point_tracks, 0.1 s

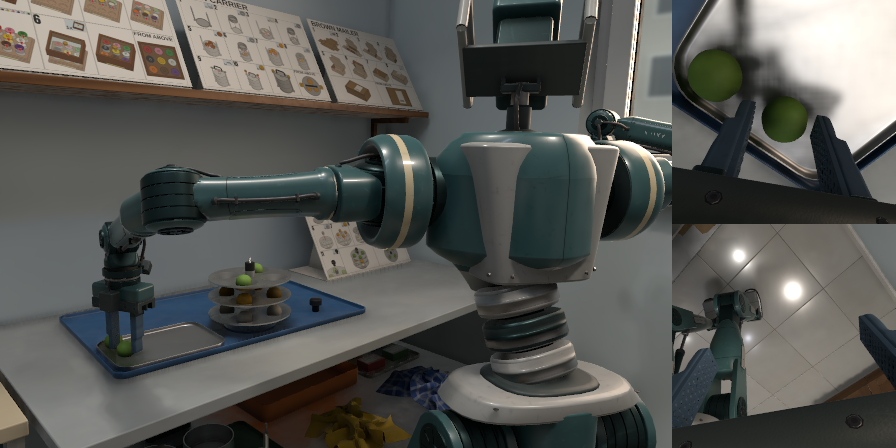R 599 -21 1201, -2 99 15, 97 -2 26, 110. L -406 231 1001, -2 99 15, 93 7 -35, 44. Base. Camera 419, 2 -99 -15
0: (598.5, 161.7, 1.183)
1: (569.8, 214.3, 1.184)
2: (616.6, 213.4, 1.218)
10: (121.8, 282.2, 0.982)
11: (137.9, 345.1, 0.989)
12: (111.7, 340.0, 1.012)
base: (0.000, 0.000, 0.000)

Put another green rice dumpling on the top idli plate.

0: (598.7, 161.7, 1.182)
1: (569.9, 214.3, 1.183)
2: (616.8, 213.4, 1.217)
10: (122.1, 283.0, 0.983)
11: (135.1, 345.2, 0.992)
12: (115.0, 341.2, 1.010)
